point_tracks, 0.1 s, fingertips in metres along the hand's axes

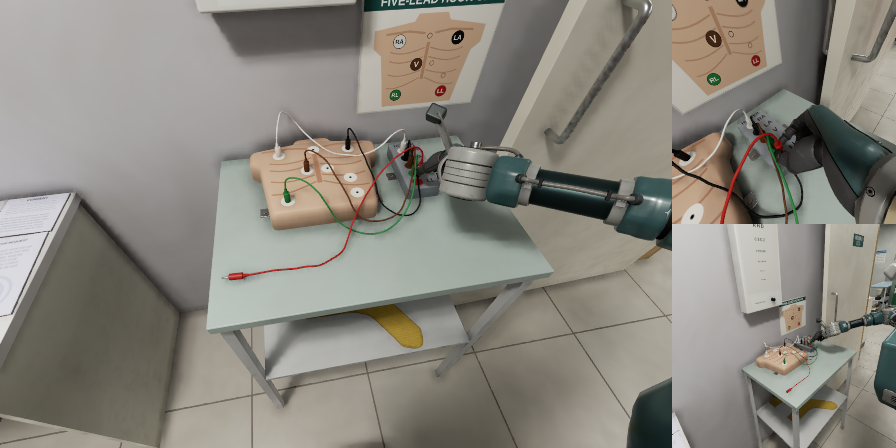R 189 -122 683, -42 8 90, 78 -47 41, 1, tips 15 35 124, 16 60 125, 7 44 66, -10 42 59, -22 41 54. Base. Head -10 50. Camera 529, 0 -64 -77
0: (466.1, 151.2, 0.575)
1: (418.7, 168.8, 0.679)
2: (425.3, 164.9, 0.687)
3 thumb: (0.015, 0.035, 0.124)
4 index: (0.016, 0.060, 0.125)
5 middle: (0.007, 0.044, 0.066)
6 ring: (-0.010, 0.042, 0.059)
7 little: (-0.022, 0.041, 0.054)
base: (0.000, 0.000, 0.000)
head: (-0.173, 0.872)

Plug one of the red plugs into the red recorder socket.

0: (464.6, 152.7, 0.578)
1: (418.0, 169.7, 0.683)
2: (424.2, 166.0, 0.691)
3 thumb: (0.016, 0.040, 0.123)
4 index: (0.017, 0.055, 0.124)
7 little: (-0.021, 0.041, 0.054)
